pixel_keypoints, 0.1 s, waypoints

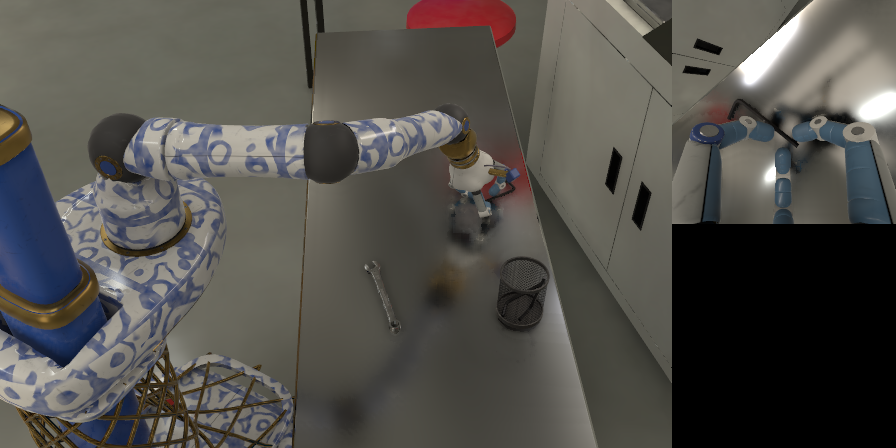R 305 -49 1641, 40 53 75, -79 62 -1, 24, tips 0 -20 132, 17 10 133, -17 10 132. Camera 1855, -5 -73 -68

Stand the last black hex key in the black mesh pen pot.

R632413501654456501642471501t500505500i496497500m504498500
